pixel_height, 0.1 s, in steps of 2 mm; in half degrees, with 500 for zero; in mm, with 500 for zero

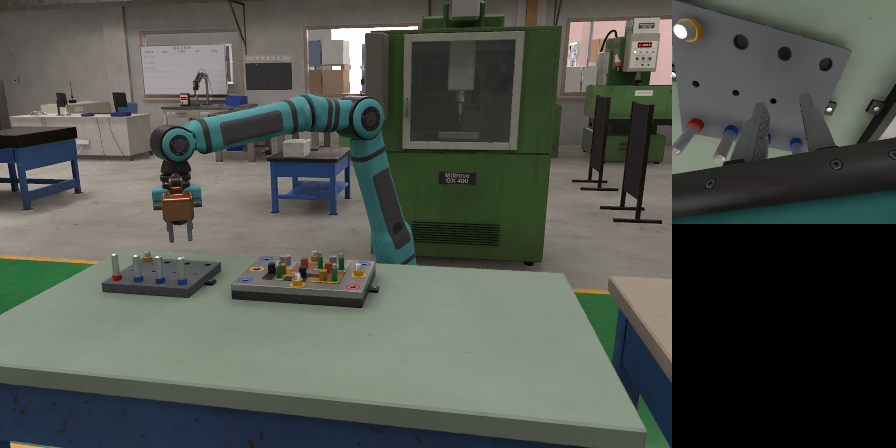R -379 376 1326, 0 100 0, 96 0 27, 31. Camera 1331, 0 26 97, 100 1 0

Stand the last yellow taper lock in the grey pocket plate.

R159236472500500501500
